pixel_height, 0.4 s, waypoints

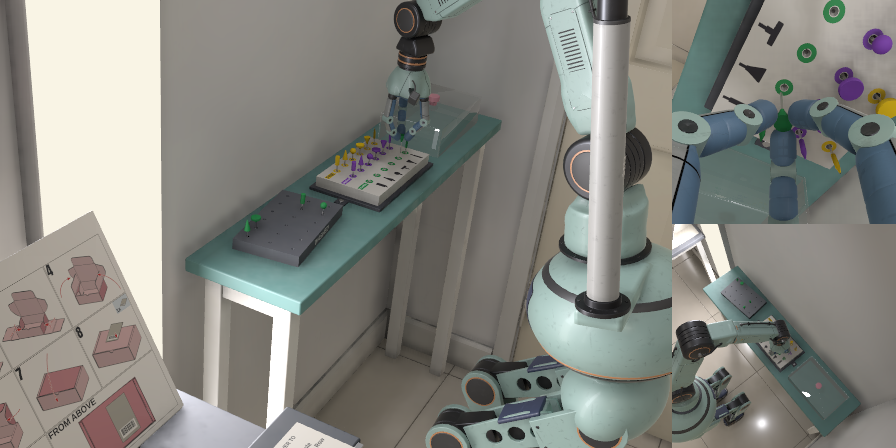R 208 782 1819, -1 100 0, -88 -1 47, 10, tips 0 -14 146, 10 6 147, -11 6 146. Base. Camera 872, 4 49 87, 100 -9 0

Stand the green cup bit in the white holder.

R400133087500500500490t500503499i495497497m505498497
